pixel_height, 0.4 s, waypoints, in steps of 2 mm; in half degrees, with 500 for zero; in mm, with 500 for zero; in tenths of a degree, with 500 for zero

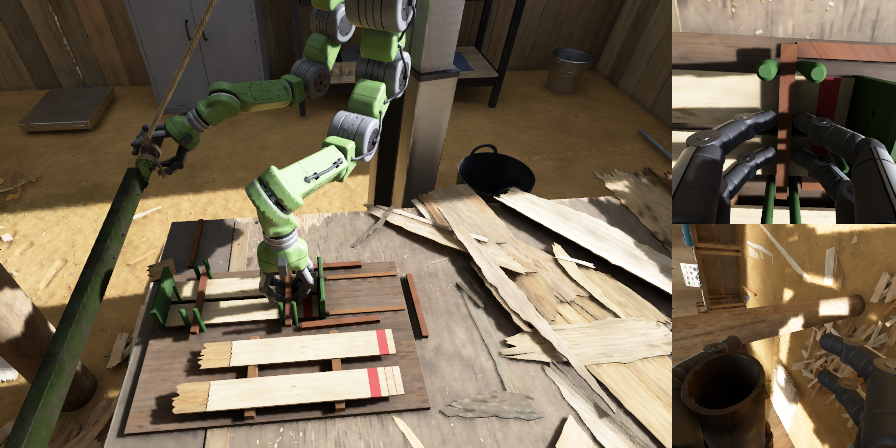R -493 620 901, -82 50 -30, 47 87 17, 67, tips 18 -44 147, 18 39 147, -18 39 147, -18 -43 146. L -101 675 511, 0 100 1, 99 0 10, 13, tips 18 15 145, 18 -14 145, -18 -14 145, -18 14 145. Base. Camera 1438, 0 69 72, 100 0 0

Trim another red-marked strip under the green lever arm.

R150159406500500500501t500501500i500501500m500500500r500502500 L286282393500502500504t500501501i500498501m500498501r500502501 B500500500
